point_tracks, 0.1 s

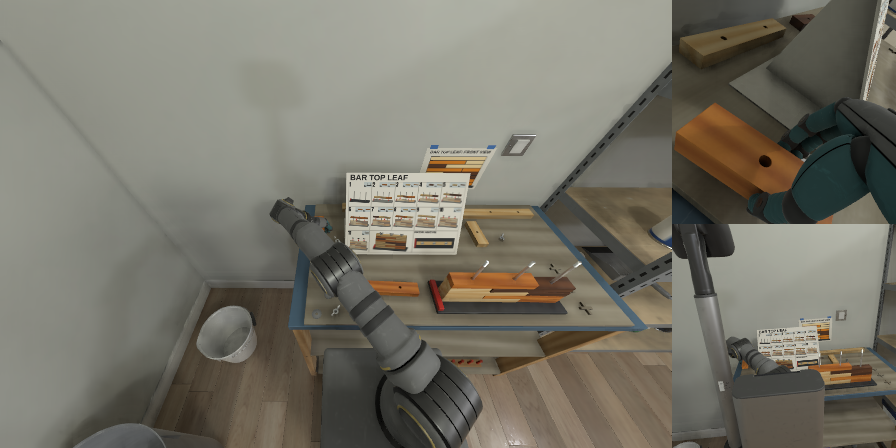R -64 23 867, -3 42 91, 100 -7 7, 34, tips 13 15 104, 17 62 105, 3 62 105. Base. Head 0 47. Camera 713, 0 -68 -73
0: (317.1, 214.9, 0.759)
1: (311.4, 229.6, 0.865)
2: (325.4, 228.5, 0.869)
3: (0.013, 0.015, 0.104)
4: (0.017, 0.062, 0.105)
5: (0.003, 0.062, 0.105)
base: (0.000, 0.000, 0.000)
head: (0.000, 0.819)

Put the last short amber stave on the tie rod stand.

0: (317.0, 214.3, 0.757)
1: (313.2, 228.9, 0.864)
2: (323.5, 228.2, 0.867)
3: (0.015, 0.037, 0.099)
4: (0.017, 0.047, 0.101)
5: (0.003, 0.055, 0.103)
